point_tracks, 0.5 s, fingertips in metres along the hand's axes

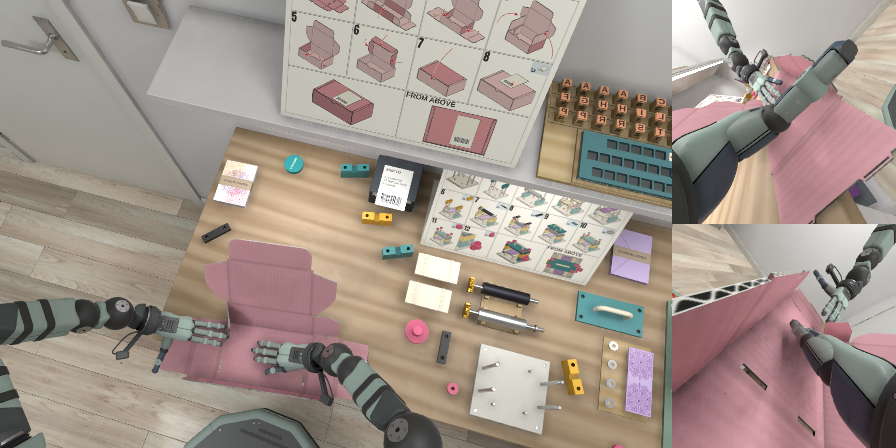R -111 336 1180, -10 32 94, -98 -20 -3, 25, tips 47 87 63, 22 120 82, 3 130 84, -15 121 82. L -342 274 1177, 24 36 90, -96 -6 27, 81, tips 103 -3 28, 22 -120 82, 4 -129 85, -18 -119 85. Base. Camera 1980, -1 -35 -94
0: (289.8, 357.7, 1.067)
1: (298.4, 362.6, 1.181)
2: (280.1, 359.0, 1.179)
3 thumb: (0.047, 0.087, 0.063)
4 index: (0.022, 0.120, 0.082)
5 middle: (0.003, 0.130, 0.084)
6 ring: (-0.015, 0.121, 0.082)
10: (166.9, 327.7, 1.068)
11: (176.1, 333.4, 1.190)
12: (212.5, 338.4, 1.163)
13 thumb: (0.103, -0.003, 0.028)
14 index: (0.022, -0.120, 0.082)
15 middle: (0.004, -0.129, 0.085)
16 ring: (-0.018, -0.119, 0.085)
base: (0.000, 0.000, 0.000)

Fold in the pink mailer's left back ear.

0: (288.5, 358.1, 1.076)
1: (296.8, 363.6, 1.188)
2: (285.0, 361.2, 1.189)
3 thumb: (0.046, 0.087, 0.063)
4 index: (0.023, 0.115, 0.087)
5 middle: (0.004, 0.117, 0.097)
6 ring: (-0.014, 0.117, 0.088)
10: (153.8, 303.7, 1.098)
11: (163.3, 312.0, 1.220)
12: (198.8, 316.4, 1.193)
13 thumb: (0.103, -0.003, 0.029)
14 index: (0.023, -0.122, 0.079)
16 ring: (-0.015, -0.124, 0.080)
